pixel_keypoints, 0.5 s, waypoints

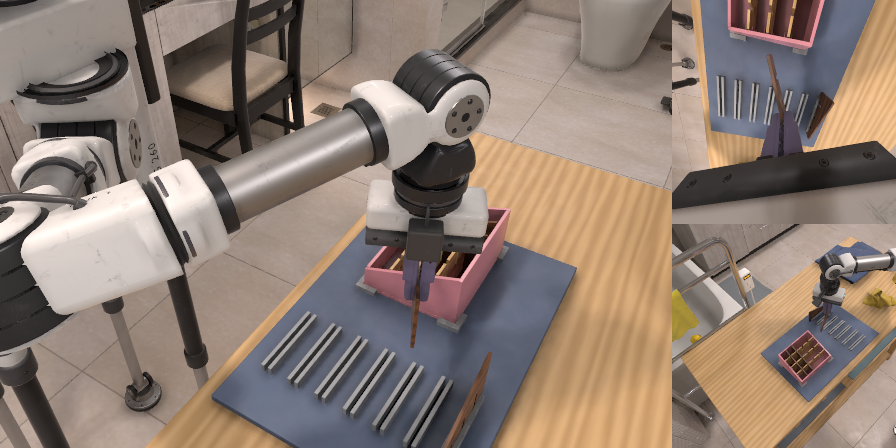R 86 66 675, 0 77 64, 99 8 -9, 3. Camera 640, 0 -76 -64

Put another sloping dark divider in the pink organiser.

R618367622601500602611491617
